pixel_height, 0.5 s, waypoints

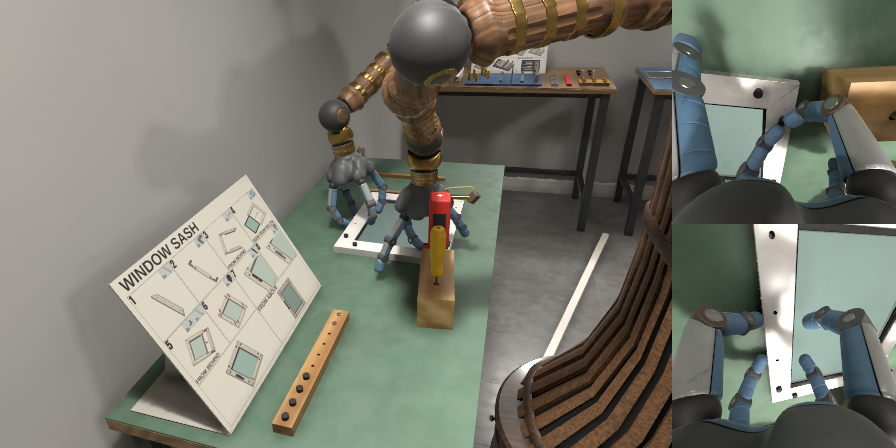R 36 623 1249, 21 97 -8, 40 -17 -90, 80, tips 0 -51 178, 48 0 178, 0 49 179, -50 -1 179. L 173 624 1037, 1 100 -2, 53 -3 -85, 7, tips 0 13 162, 132 0 169, 0 -13 162, -131 0 168. Base. Camera 653, -3 46 89, 100 6 0

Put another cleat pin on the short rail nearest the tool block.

R361214030500500500499t500501500i499500500m500500500r501501500 L423251026500500500497t500499499i500500500m501502499r500500500 B500500500
